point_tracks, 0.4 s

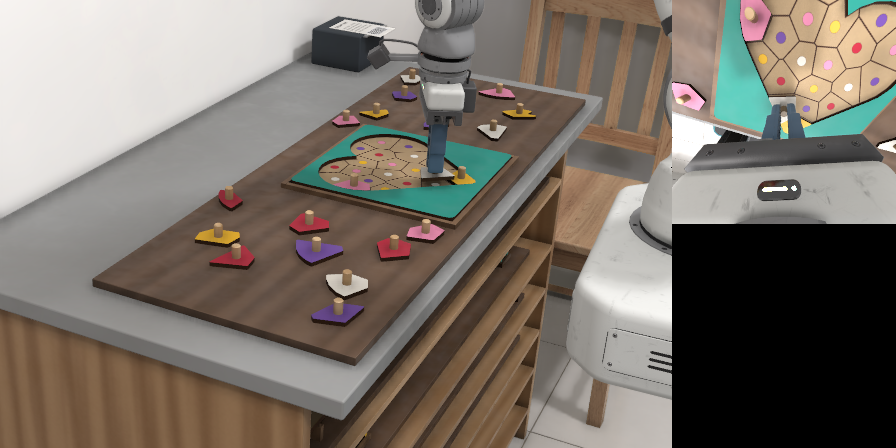R 136 -86 1494, -4 90 44, -2 -44 90, 9. Camera 617, 4 -90 -44
0: (441.6, 76.7, 1.442)
1: (435.2, 164.4, 1.481)
2: (433.1, 156.2, 1.508)

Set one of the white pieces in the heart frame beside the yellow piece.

0: (441.7, 78.6, 1.443)
1: (435.1, 166.0, 1.483)
2: (433.2, 158.4, 1.507)
